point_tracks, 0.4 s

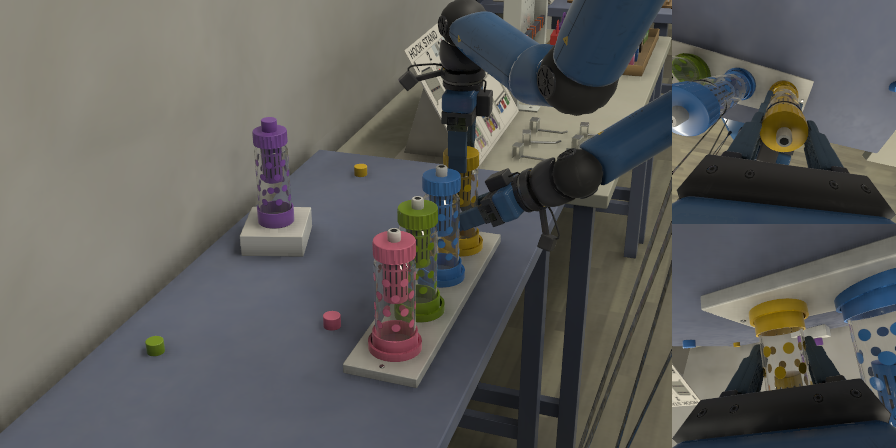R 212 -12 1644, -72 29 63, -50 40 -77, 56. L 206 -109 1598, 4 90 44, 31 -43 85, 57. Base. Camera 793, -4 -90 -44
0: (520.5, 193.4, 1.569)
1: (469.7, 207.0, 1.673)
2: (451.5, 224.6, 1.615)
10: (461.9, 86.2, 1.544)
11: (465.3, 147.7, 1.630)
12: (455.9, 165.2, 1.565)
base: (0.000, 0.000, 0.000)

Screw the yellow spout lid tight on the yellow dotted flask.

0: (518.7, 192.2, 1.574)
1: (469.1, 204.1, 1.684)
2: (447.6, 226.7, 1.610)
10: (462.0, 86.9, 1.545)
11: (467.9, 146.4, 1.638)
12: (454.2, 168.1, 1.558)
base: (0.000, 0.000, -0.001)
